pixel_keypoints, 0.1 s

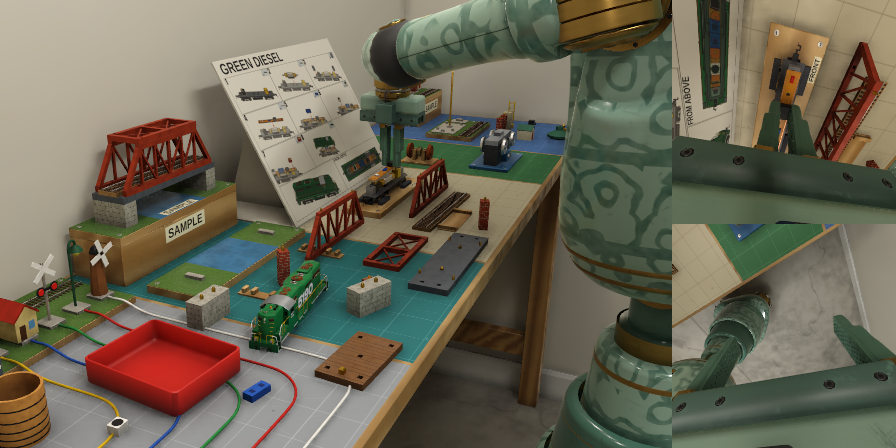R 518 -373 1389, 0 94 35, 65 -26 71, 110. L 104 -122 1352, 1 93 37, 90 15 -40, 11. Base. Camera 421, 0 -94 -34

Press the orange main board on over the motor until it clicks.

R774126501 L555310502560405503550404500 B500500500
